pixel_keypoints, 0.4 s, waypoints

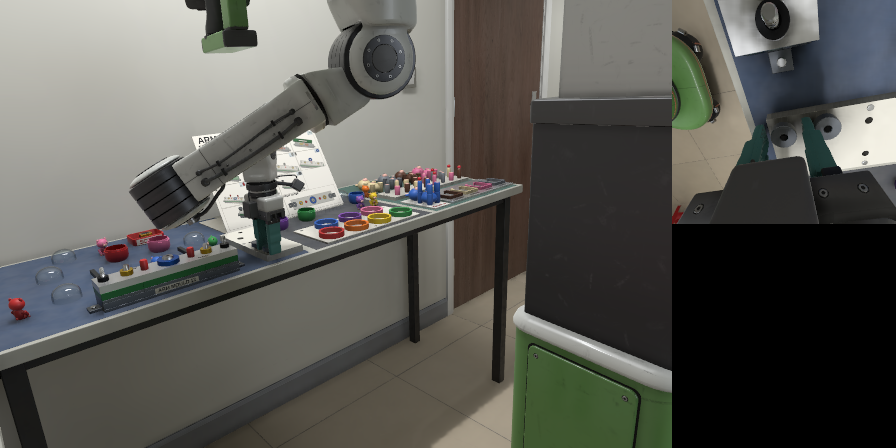R -156 51 1103, 7 96 28, -63 -17 75, 43. Base. Camera 1171, -7 -96 -27

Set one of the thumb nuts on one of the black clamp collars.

R427456500434533513429530487 B500500500
